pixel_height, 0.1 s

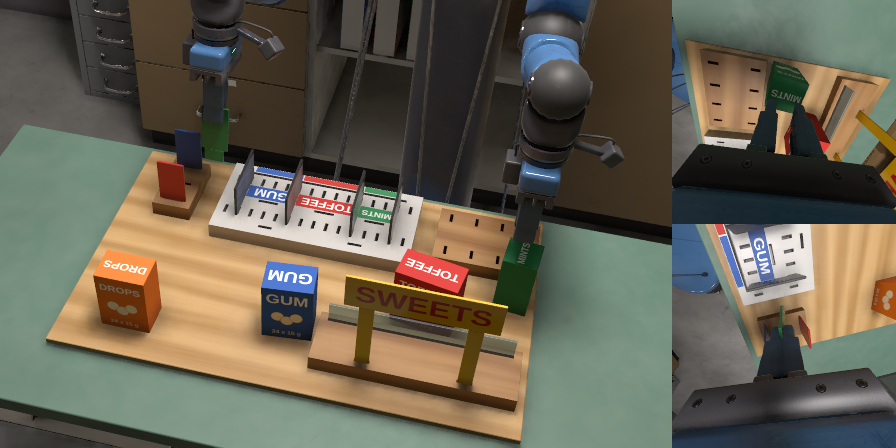R -137 894 1147, -5 99 -13, -23 -14 -96, 3. L 306 922 954, -1 100 -7, -22 -7 -97, 20. Base. Camera 1078, 3 70 72, 100 -5 0

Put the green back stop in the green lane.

R250117187497499498497 L525226157 B500500500
